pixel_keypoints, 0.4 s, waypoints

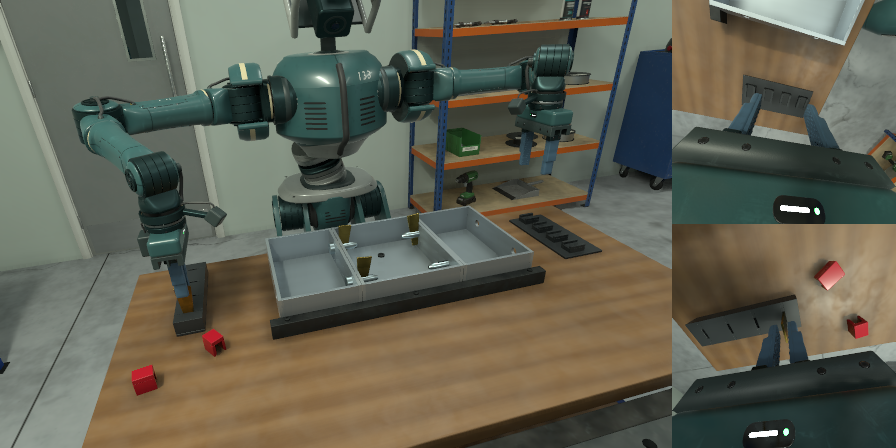R -270 110 723, 5 89 45, 24 42 -87, 13. L 434 -131 897, 5 90 43, -25 -41 88, 60. Base. Camera 489, -5 -90 -44

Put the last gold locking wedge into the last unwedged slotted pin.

R333509507348594499348604514 B500500500
